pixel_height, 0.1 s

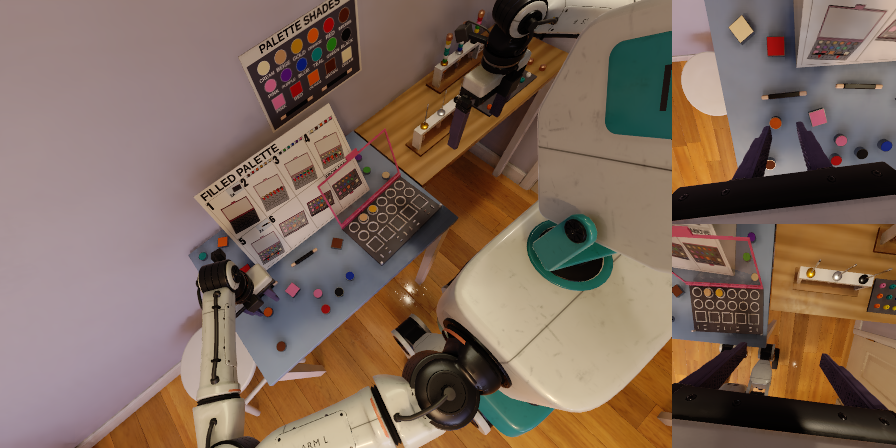R 248 590 512, 0 100 0, 79 0 61, 128. L -292 791 155, 1 100 0, 73 -1 68, 44. Base. Camera 857, -12 90 43, 99 13 0

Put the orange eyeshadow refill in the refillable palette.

R474125266 L262308057499500501500 B500500500
